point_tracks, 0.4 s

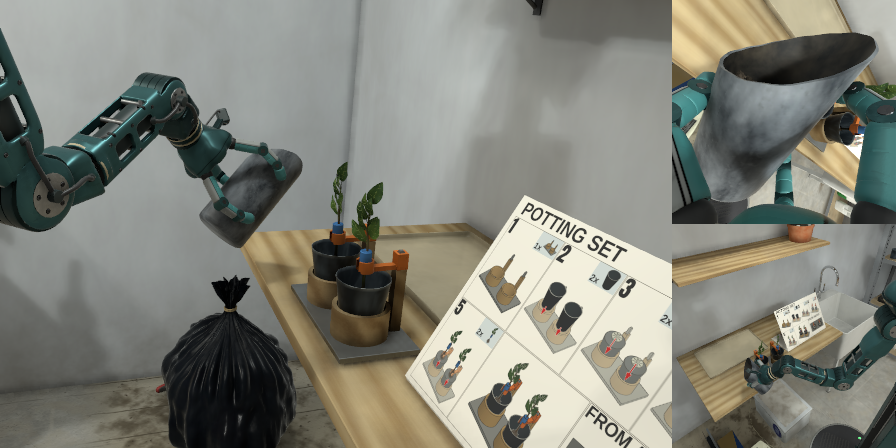R -137 -50 1095, 68 61 40, 48 5 -88, 103, tips 0 -74 150, 46 27 153, -44 26 153. Base. Camera 1367, 7 -94 -32
0: (202.0, 148.1, 1.046)
1: (242.8, 193.6, 1.149)
2: (269.1, 194.0, 1.041)
3: (0.000, -0.074, 0.150)
4: (0.046, 0.027, 0.153)
5: (-0.044, 0.026, 0.153)
base: (0.000, 0.000, 0.000)

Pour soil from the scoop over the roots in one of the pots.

0: (205.3, 151.9, 1.053)
1: (254.0, 205.3, 1.121)
2: (258.7, 202.3, 1.015)
3: (0.000, -0.046, 0.151)
4: (0.033, 0.019, 0.151)
5: (-0.033, 0.019, 0.151)
